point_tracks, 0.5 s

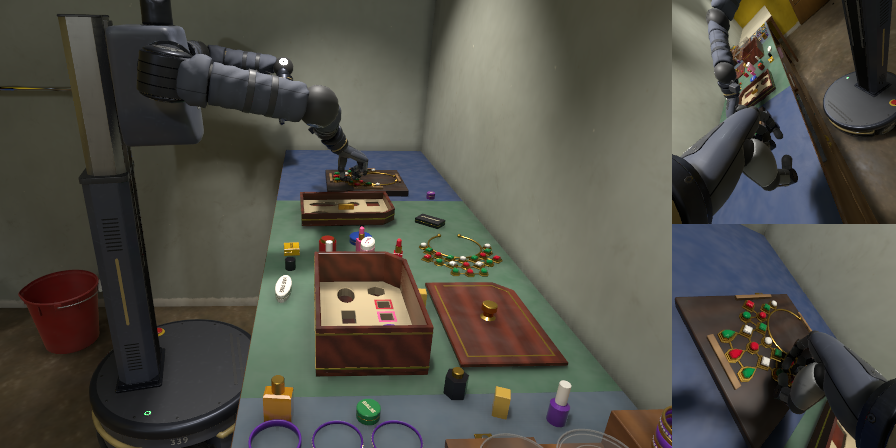R 52 -137 1543, 2 91 42, 84 -24 49, 0, tips 17 35 106, 18 57 108, 6 43 74, -10 40 66, -21 39 60. L -194 -355 1722, -2 94 35, -16 -34 93, 16, tips 17 -25 106, 17 -69 107, 6 -43 74, -10 -40 66, -22 -39 60. Base. Camera 1290, 2 -92 -39
0: (350.9, 144.0, 1.493)
1: (348.6, 181.1, 1.538)
2: (353.8, 179.8, 1.548)
3: (0.017, 0.035, 0.106)
4: (0.018, 0.057, 0.108)
5: (0.006, 0.043, 0.074)
6: (-0.010, 0.040, 0.066)
7: (-0.021, 0.039, 0.060)
10: (280.3, 89.8, 1.680)
11: (280.7, 123.6, 1.738)
12: (281.3, 125.1, 1.705)
13: (0.017, -0.025, 0.106)
14: (0.017, -0.069, 0.107)
15: (0.006, -0.043, 0.074)
16: (-0.010, -0.040, 0.066)
17: (-0.022, -0.039, 0.060)
base: (0.000, 0.000, 0.000)

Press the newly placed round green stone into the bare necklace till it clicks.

0: (351.0, 145.9, 1.496)
1: (348.7, 182.8, 1.541)
2: (353.8, 181.6, 1.550)
3: (0.017, 0.041, 0.107)
4: (0.019, 0.052, 0.108)
5: (0.006, 0.044, 0.075)
6: (-0.010, 0.040, 0.067)
7: (-0.021, 0.039, 0.059)
10: (280.2, 89.7, 1.680)
11: (280.7, 123.5, 1.738)
12: (281.3, 125.1, 1.705)
14: (0.017, -0.068, 0.107)
17: (-0.021, -0.039, 0.060)
